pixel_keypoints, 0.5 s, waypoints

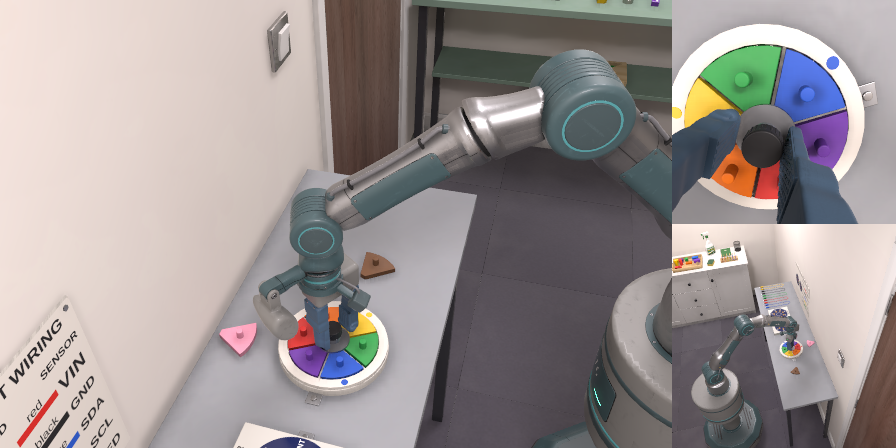R -18 186 1109, 4 76 65, -78 43 -45, 39. Camera 910, -4 -76 -65

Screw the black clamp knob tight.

R497595495495651503506690488
